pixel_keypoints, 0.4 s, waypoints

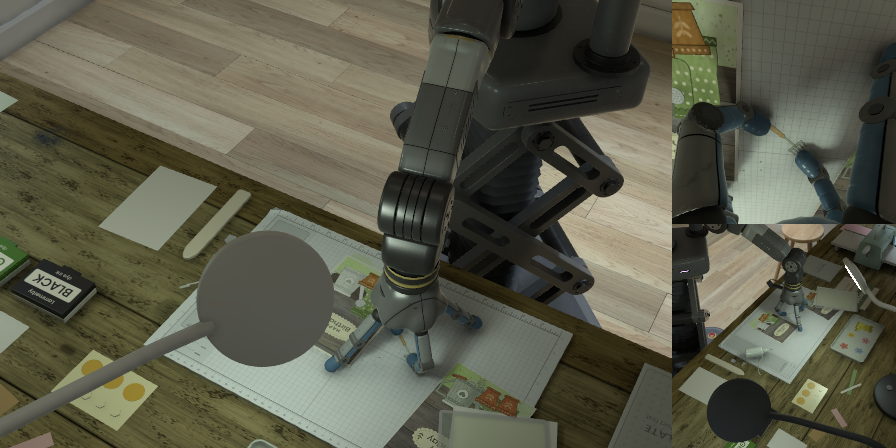R 81 147 1070, 0 71 70, 34 66 -67, 34, tips 0 -24 111, 92 0 112, 0 23 111, -92 0 112. Camera 857, -1 -72 -70

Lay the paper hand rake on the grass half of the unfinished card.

R564544501552626499567670502t500502499i501500499m500498500r499500499
